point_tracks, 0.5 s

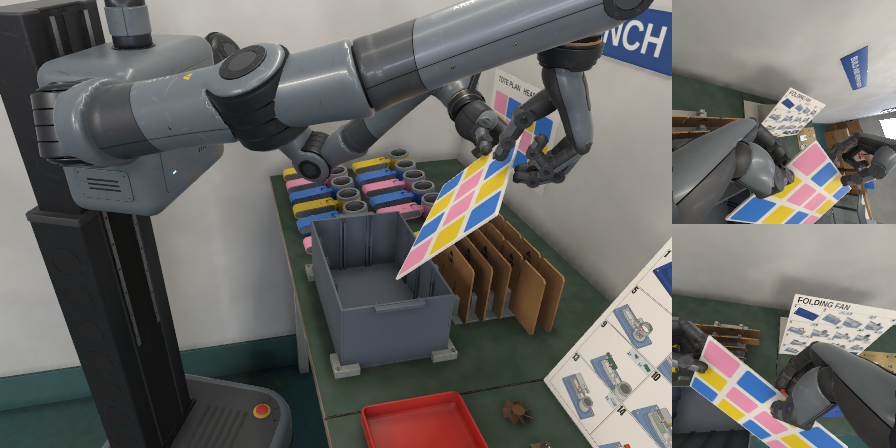R 226 -80 640, -53 55 64, 76 64 9, 18, tips 17 30 124, 25 64 125, 6 64 124, -13 40 67. L 238 -111 779, -36 49 -79, -78 -63 -3, 0, tips 17 -40 123, 24 -54 124, 6 -52 124, -14 -43 56. Base. Camera 1403, -1 -87 -50
0: (595.7, 91.7, 0.563)
1: (502.7, 149.8, 0.639)
2: (524.7, 169.3, 0.642)
3: (0.017, 0.030, 0.124)
4: (0.025, 0.064, 0.125)
5: (0.006, 0.064, 0.124)
6: (-0.013, 0.040, 0.067)
10: (498.0, 124.7, 0.874)
11: (484.6, 147.0, 0.778)
12: (494.6, 155.2, 0.779)
13: (0.017, -0.040, 0.123)
14: (0.024, -0.054, 0.124)
15: (0.006, -0.052, 0.124)
16: (-0.014, -0.043, 0.056)
base: (0.000, 0.000, 0.000)

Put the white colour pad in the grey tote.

0: (586.5, 99.4, 0.569)
1: (495.6, 156.2, 0.645)
2: (517.4, 175.4, 0.648)
10: (497.9, 124.6, 0.873)
11: (484.3, 146.9, 0.777)
12: (494.5, 155.3, 0.778)
13: (0.022, -0.069, 0.108)
14: (0.023, -0.040, 0.118)
15: (0.006, -0.039, 0.116)
16: (-0.013, -0.043, 0.056)
